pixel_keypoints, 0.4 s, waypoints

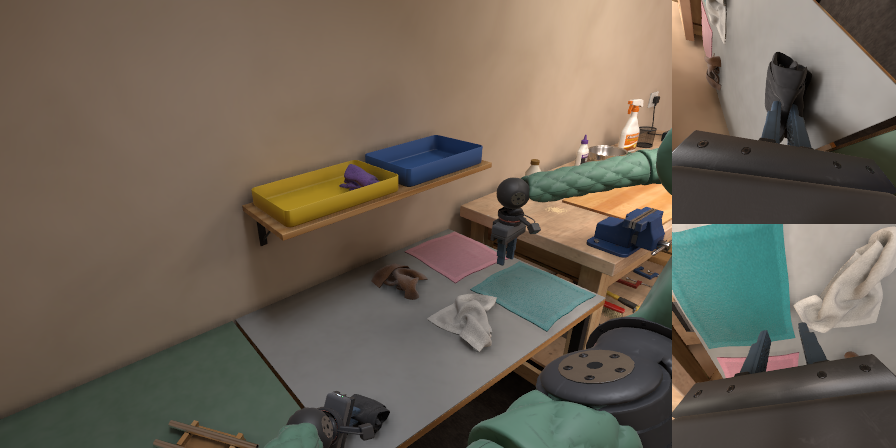R 508 101 1318, 6 90 43, -76 32 -56, 40. L 39 428 982, 42 23 88, -24 96 -13, 10. Camera 856, -6 -90 -43

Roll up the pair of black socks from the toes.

R671495500674542502661555498 L491808495514798497516782495
